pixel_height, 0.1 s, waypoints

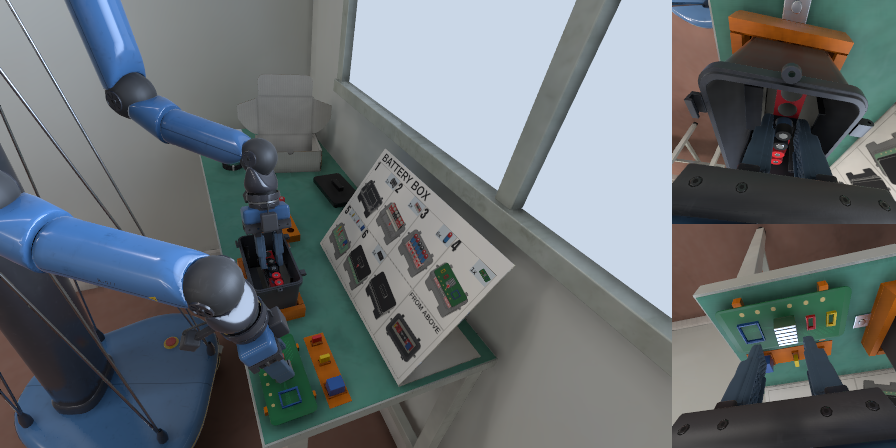R -48 553 349, 35 93 14, -37 0 93, 44. L -96 542 581, 14 93 -35, 93 0 37, 25. Base. Camera 621, 5 60 80, 100 -8 0

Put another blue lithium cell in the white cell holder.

R279359068500501500500 L270259080501498500505
